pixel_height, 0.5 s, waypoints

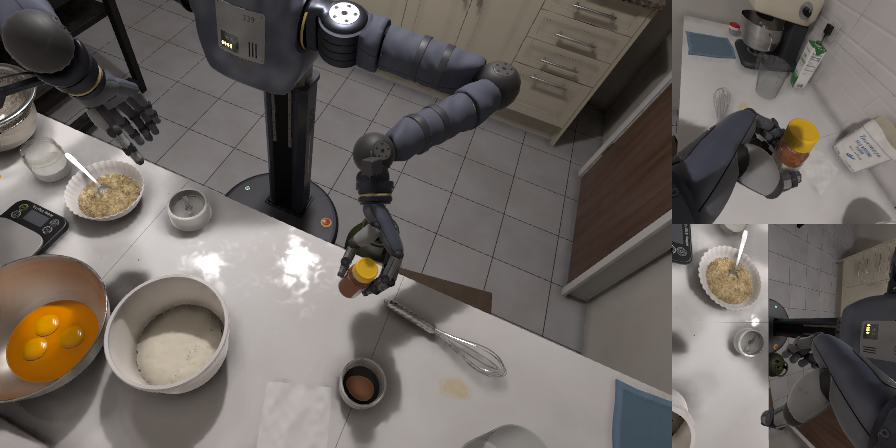R -292 548 496, 46 85 -27, -27 42 86, 80, tips 15 -1 125, 21 94 125, 4 94 125, -12 95 122, -28 96 107. L 99 633 298, -52 58 -63, -83 -16 53, 35, tips 16 -20 125, 22 -69 126, 4 -70 125, -13 -65 122, -28 -88 110. Camera 853, 8 84 54, 100 -10 0

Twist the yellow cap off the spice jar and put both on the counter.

R146160297526555499499t500501500i500500500m500500500r500500500l500500500 L281257216485565493486t501458484i498524491m500514495r500506498l500499500
